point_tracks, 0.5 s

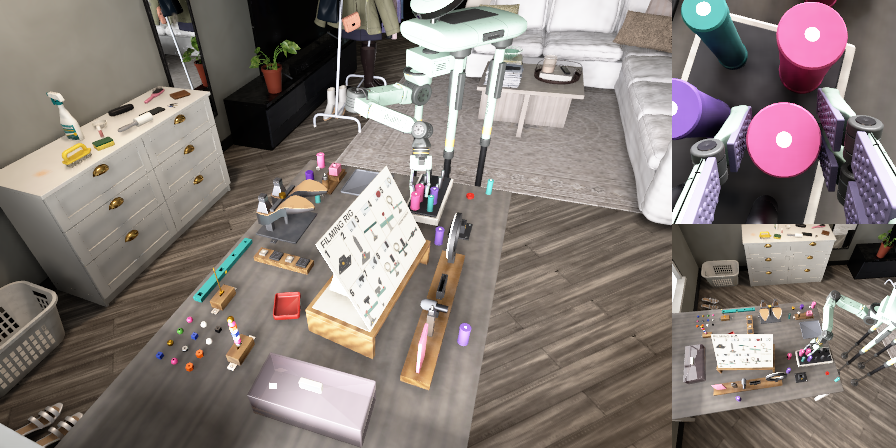R 335 -127 1707, -2 99 15, -99 -4 15, 44. Base. Camera 1063, -6 -78 -62
0: (419.7, 161.4, 1.689)
1: (426.4, 191.7, 1.702)
2: (410.1, 191.2, 1.712)
base: (0.000, 0.000, 0.000)

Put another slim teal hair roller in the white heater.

0: (420.0, 153.1, 1.665)
1: (426.8, 183.9, 1.679)
2: (410.3, 183.4, 1.688)
